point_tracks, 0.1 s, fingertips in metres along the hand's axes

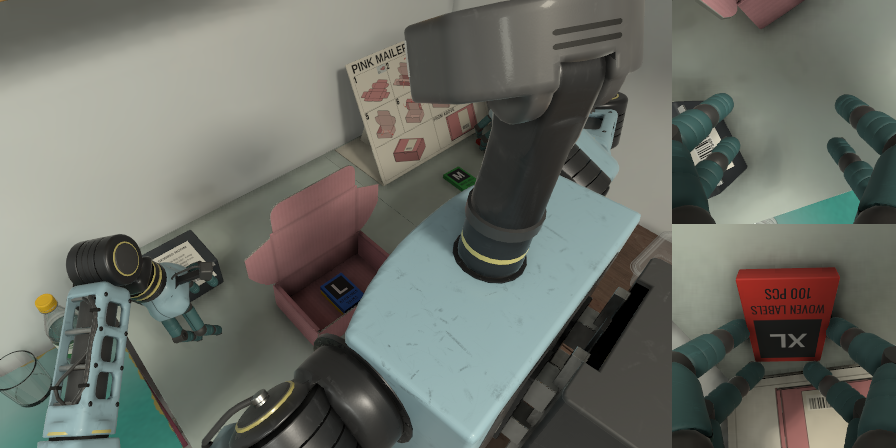R 418 -235 1283, -14 45 88, -89 33 -31, 50, tips 18 -31 131, 19 36 131, -19 23 130, -19 -23 130. L -222 141 797, 34 41 84, 20 85 -49, 70, tips 19 43 131, 19 -43 131, -19 -43 131, -19 43 131. Base. Camera 1639, -1 -69 -72
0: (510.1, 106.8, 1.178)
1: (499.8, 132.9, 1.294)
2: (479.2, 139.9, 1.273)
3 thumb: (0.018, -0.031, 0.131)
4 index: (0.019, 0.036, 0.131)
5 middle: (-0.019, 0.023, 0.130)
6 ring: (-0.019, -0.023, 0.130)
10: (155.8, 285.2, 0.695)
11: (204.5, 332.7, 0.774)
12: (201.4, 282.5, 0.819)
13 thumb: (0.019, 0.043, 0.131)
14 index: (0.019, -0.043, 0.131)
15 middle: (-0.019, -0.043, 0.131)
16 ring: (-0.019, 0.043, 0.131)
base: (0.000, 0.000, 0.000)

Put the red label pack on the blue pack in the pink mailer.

0: (509.4, 100.0, 1.153)
1: (496.5, 127.6, 1.268)
2: (480.0, 133.5, 1.250)
3 thumb: (0.018, -0.028, 0.131)
4 index: (0.019, 0.029, 0.131)
5 middle: (-0.019, 0.024, 0.130)
6 ring: (-0.019, -0.025, 0.130)
10: (156.5, 284.3, 0.697)
11: (205.0, 331.8, 0.775)
12: (201.9, 281.9, 0.820)
